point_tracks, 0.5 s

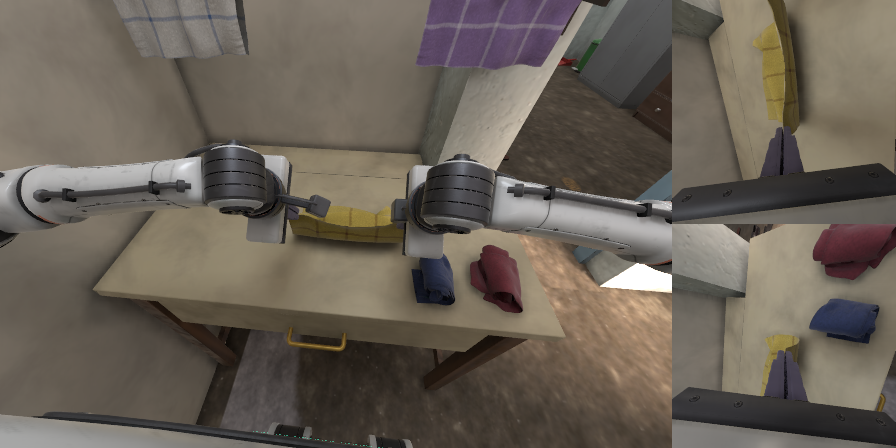R 138 -3 512, 6 9 99, -8 99 -9, 2. L -92 -23 530, 6 9 99, -8 99 -9, 2. Base. Head 6 49. Camera 1286, 0 -66 -75
0: (418.6, 213.9, 0.393)
1: (403.2, 216.3, 0.513)
2: (402.5, 226.9, 0.511)
10: (273.8, 202.1, 0.410)
11: (290.7, 217.4, 0.529)
12: (291.6, 207.1, 0.531)
base: (0.000, 0.000, 0.000)
head: (0.099, 0.850)

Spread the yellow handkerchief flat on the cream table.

0: (414.5, 250.4, 0.397)
1: (399.9, 247.7, 0.517)
2: (399.4, 257.6, 0.514)
10: (272.5, 237.7, 0.414)
11: (289.1, 247.3, 0.531)
12: (290.1, 237.7, 0.534)
